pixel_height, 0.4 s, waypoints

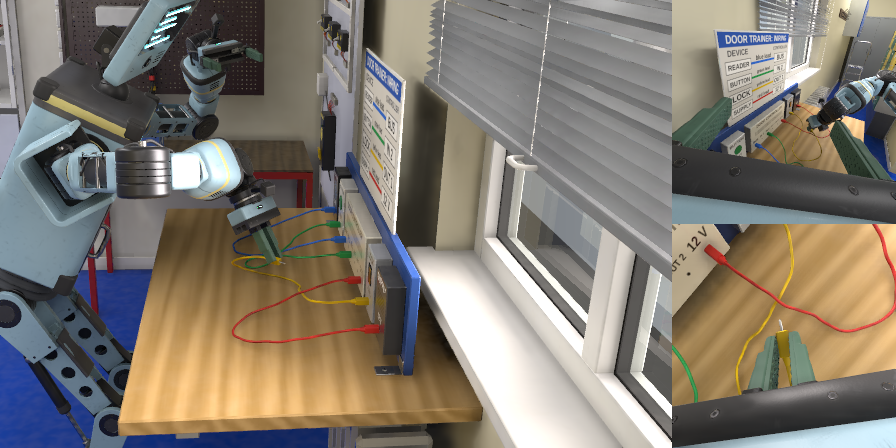R -111 659 1577, 46 84 -29, -52 -1 -85, 13. L -237 320 2039, 57 7 -82, -82 15 -56, 110. Base. Camera 764, 1 35 94, 100 -4 0

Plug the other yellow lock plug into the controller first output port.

R298248104500450500487 L238061444 B500500500
